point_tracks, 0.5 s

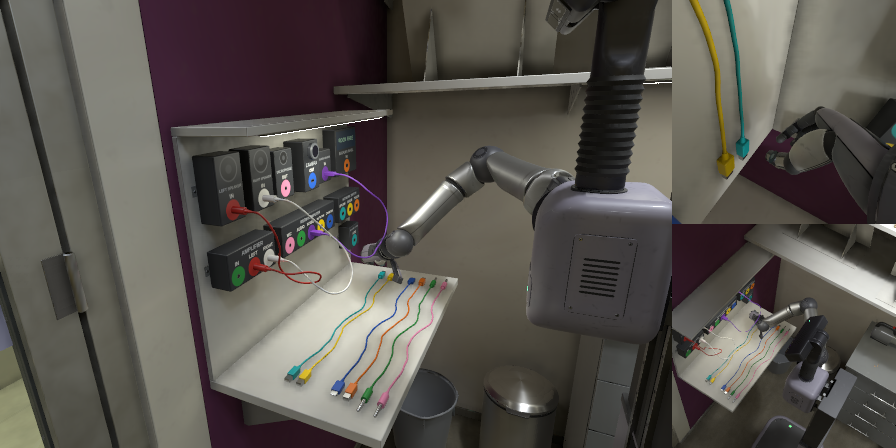R 122 118 1216, 30 36 88, -94 -6 34, 8, tips 13 25 104, 13 54 105, 6 37 62, -8 34 55. Base. Camera 534, -4 -95 -30
0: (366.3, 250.3, 1.110)
1: (379.8, 262.6, 1.211)
2: (370.9, 261.7, 1.221)
3: (0.013, 0.025, 0.104)
4: (0.013, 0.054, 0.105)
5: (0.006, 0.037, 0.062)
6: (-0.008, 0.034, 0.055)
base: (0.000, 0.000, 0.000)

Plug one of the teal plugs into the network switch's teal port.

0: (369.1, 265.0, 1.126)
1: (383.4, 275.8, 1.227)
2: (371.2, 274.5, 1.239)
3: (0.013, 0.019, 0.104)
4: (0.013, 0.061, 0.105)
